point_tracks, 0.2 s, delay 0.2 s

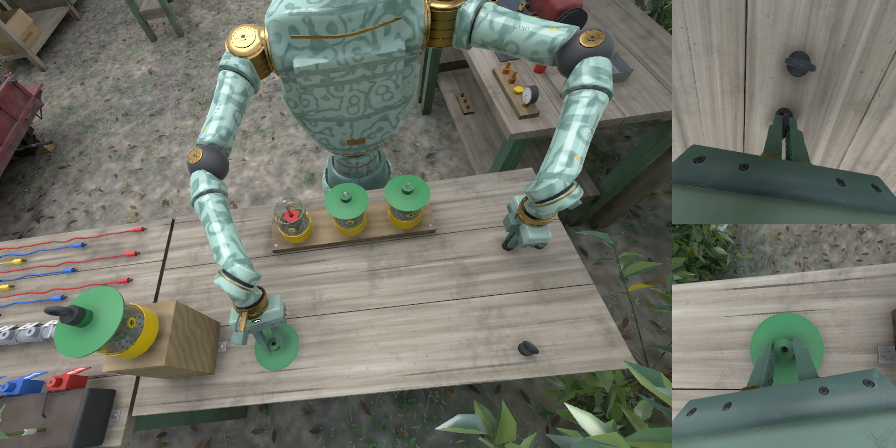R -146 278 714, 23 83 52, -96 28 -2, 26. L 439 42 763, 12 50 86, 1 86 -51, 7. Base. Camera 1581, -12 -50 -86
0: (253.7, 307.0, 0.652)
1: (281.9, 339.4, 0.714)
2: (262.9, 345.0, 0.713)
10: (531.7, 214.4, 0.660)
11: (512.8, 244.5, 0.756)
12: (509.6, 235.0, 0.770)
base: (0.000, 0.000, 0.000)

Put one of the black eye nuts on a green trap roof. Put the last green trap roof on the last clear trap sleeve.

0: (249.1, 303.5, 0.635)
1: (278.9, 336.3, 0.698)
2: (260.3, 342.6, 0.696)
10: (534.4, 209.0, 0.643)
11: (514.9, 240.3, 0.739)
12: (511.2, 230.9, 0.753)
